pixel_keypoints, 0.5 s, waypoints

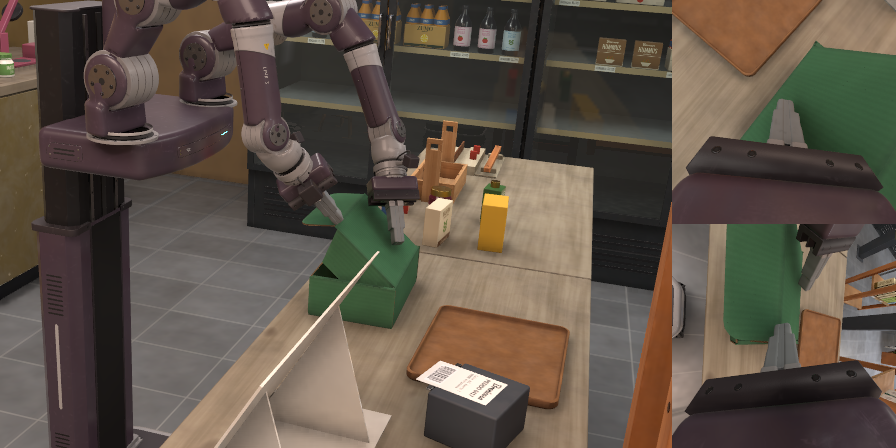R -2 -17 1553, 53 61 59, 83 -53 -19, 0. L 123 28 1664, 8 96 -26, -97 2 -22, 0. Base. Camera 1510, 6 -94 -32

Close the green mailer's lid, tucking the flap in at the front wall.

R436397549465459551473452550 L554435500555520500565520500 B500501500
